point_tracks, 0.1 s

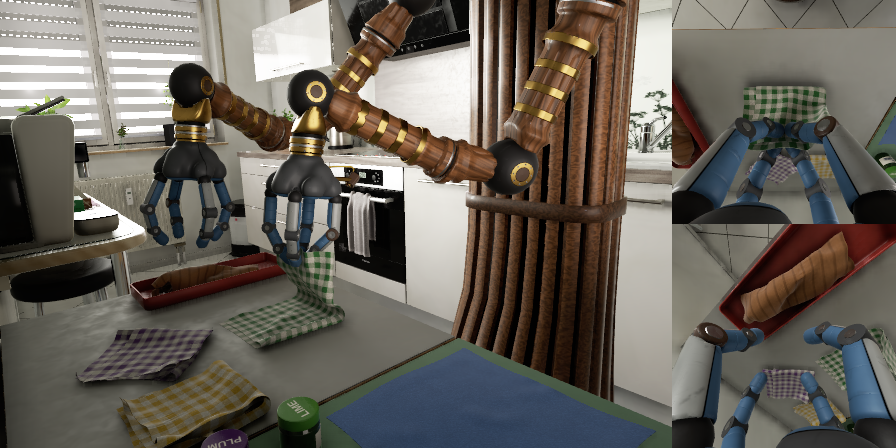R -286 20 898, -6 99 14, 67 14 -73, 84, tips 0 -52 179, 51 0 179, 0 52 179, -52 0 179. L -68 59 813, -9 99 12, 99 10 -14, 9, tips 0 15 177, 14 1 176, -1 -13 176, -13 -1 176. Base. Camera 1100, -5 -97 -22
0: (189.6, 171.8, 0.881)
1: (177.9, 229.3, 0.936)
2: (201.0, 237.5, 0.860)
3: (0.000, -0.052, 0.179)
4: (0.051, 0.000, 0.179)
5: (0.000, 0.052, 0.179)
6: (-0.052, 0.000, 0.179)
10: (302.3, 188.6, 0.799)
11: (304.7, 256.9, 0.811)
12: (289.0, 255.1, 0.815)
13: (0.000, 0.015, 0.177)
14: (0.014, 0.001, 0.176)
15: (-0.001, -0.013, 0.176)
16: (-0.013, -0.001, 0.176)
base: (0.000, 0.000, 0.000)

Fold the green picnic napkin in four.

0: (189.7, 171.8, 0.881)
1: (178.0, 229.2, 0.935)
2: (201.1, 237.5, 0.860)
4: (0.052, 0.000, 0.179)
10: (290.0, 194.3, 0.786)
11: (294.3, 262.7, 0.803)
12: (283.2, 262.0, 0.806)
13: (0.000, 0.013, 0.176)
14: (0.011, 0.000, 0.174)
15: (0.000, -0.010, 0.174)
16: (-0.010, 0.000, 0.175)
